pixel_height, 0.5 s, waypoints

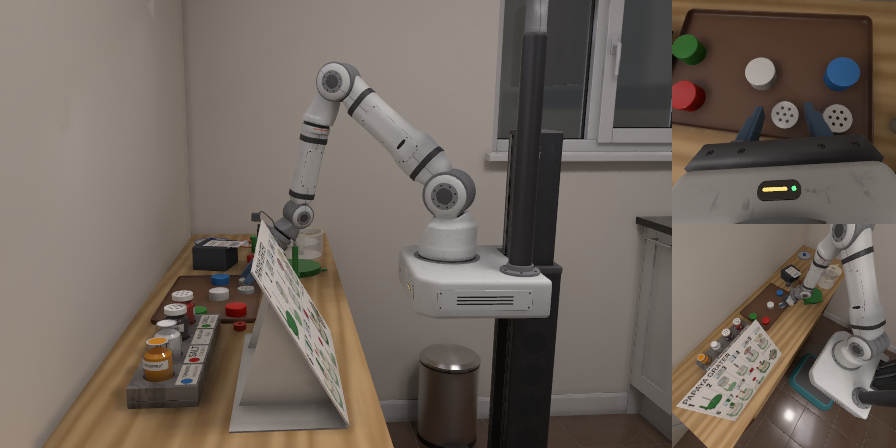R -240 467 1611, -62 76 -18, -27 1 96, 57. Base. Camera 513, 0 19 98, 100 -1 0

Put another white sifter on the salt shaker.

R245285022500500500500 B500500500
